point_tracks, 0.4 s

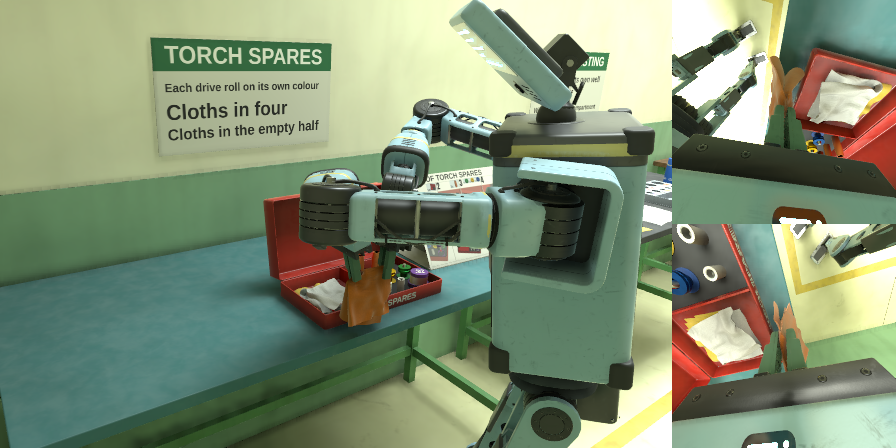R 117 118 1292, -13 96 26, 54 28 -79, 9. L 43 119 1242, 17 88 45, -57 -28 77, 3. Base. Camera 665, 4 -95 -32
0: (391.0, 224.3, 1.261)
1: (379.8, 269.7, 1.303)
2: (387.0, 273.9, 1.280)
10: (345.2, 229.1, 1.187)
11: (350.7, 272.3, 1.251)
12: (356.7, 275.9, 1.233)
base: (0.000, 0.000, 0.000)

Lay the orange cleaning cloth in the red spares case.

0: (384.0, 227.7, 1.284)
1: (375.0, 273.4, 1.321)
2: (381.0, 276.7, 1.301)
10: (338.9, 232.5, 1.211)
11: (346.6, 275.9, 1.269)
12: (351.5, 278.6, 1.253)
